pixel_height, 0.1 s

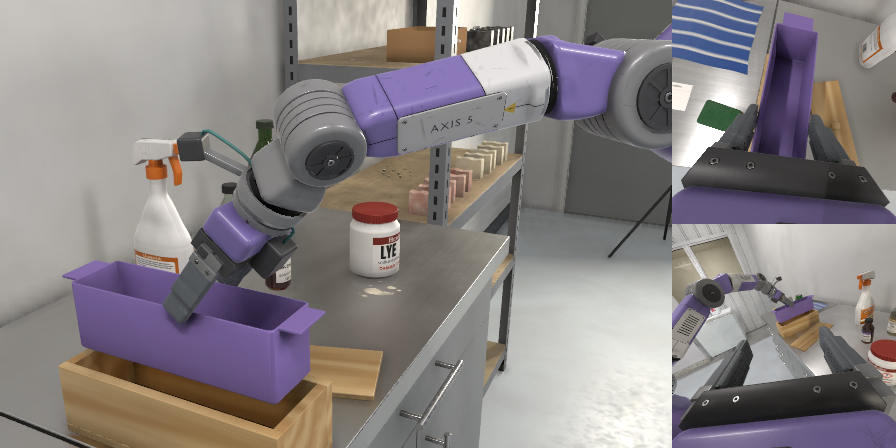R 342 170 1022, -76 7 -65, -64 10 76, 94. L -137 289 628, -55 79 28, 46 0 89, 71. Camera 481, 0 33 95, 100 0 0

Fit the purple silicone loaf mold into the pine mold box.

R559109311 L204292189500500500498
